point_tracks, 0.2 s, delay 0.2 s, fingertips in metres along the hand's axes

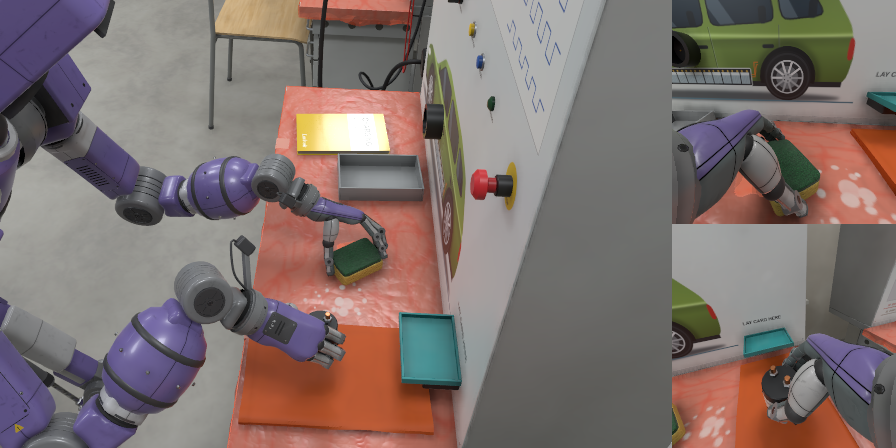R -23 168 1056, 31 25 92, 83 40 -39, 46, tips 15 14 124, 21 74 126, 3 75 125, -13 67 122. L 40 69 1300, 27 94 19, -94 31 -17, 90, tips 15 8 124, 21 -97 125, 4 -97 125, -13 -93 121. Camera 1772, 4 -73 -68
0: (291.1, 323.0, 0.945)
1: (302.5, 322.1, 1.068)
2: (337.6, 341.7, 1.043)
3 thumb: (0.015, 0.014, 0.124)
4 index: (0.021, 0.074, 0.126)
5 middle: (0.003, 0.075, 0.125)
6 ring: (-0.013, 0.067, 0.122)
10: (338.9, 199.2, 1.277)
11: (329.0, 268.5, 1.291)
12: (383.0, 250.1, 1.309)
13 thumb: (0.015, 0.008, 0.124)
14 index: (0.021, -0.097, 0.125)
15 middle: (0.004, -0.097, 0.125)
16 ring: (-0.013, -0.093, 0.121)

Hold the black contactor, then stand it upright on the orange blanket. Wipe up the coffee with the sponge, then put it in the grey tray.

0: (290.9, 322.6, 0.945)
1: (306.2, 324.0, 1.065)
2: (333.3, 339.1, 1.045)
3 thumb: (0.018, 0.048, 0.116)
4 index: (0.020, 0.053, 0.120)
5 middle: (0.004, 0.064, 0.122)
6 ring: (-0.012, 0.065, 0.121)
10: (335.2, 178.8, 1.320)
11: (325.9, 245.7, 1.335)
12: (376.8, 229.4, 1.351)
13 thumb: (0.015, 0.005, 0.125)
14 index: (0.021, -0.096, 0.126)
16 ring: (-0.012, -0.093, 0.121)
